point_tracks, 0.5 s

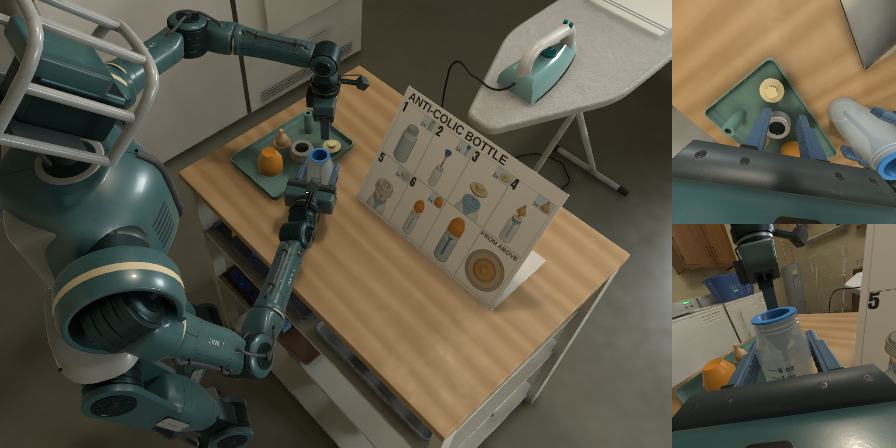R -34 -136 1475, 24 -77 59, 97 19 -15, 60. L -23 -233 1541, -1 60 80, -10 79 -60, 36. Base. Camera 1185, 0 -61 -80
0: (306.7, 203.6, 1.404)
1: (303.7, 161.8, 1.481)
2: (337.1, 167.8, 1.469)
10: (325.0, 89.3, 1.445)
11: (324.1, 135.5, 1.524)
12: (326.6, 119.4, 1.558)
base: (0.000, 0.000, 0.000)

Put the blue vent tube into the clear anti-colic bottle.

0: (306.8, 203.5, 1.404)
1: (305.9, 162.0, 1.480)
2: (335.0, 167.3, 1.470)
10: (331.7, 95.9, 1.497)
11: (329.8, 140.1, 1.577)
12: (333.2, 124.5, 1.610)
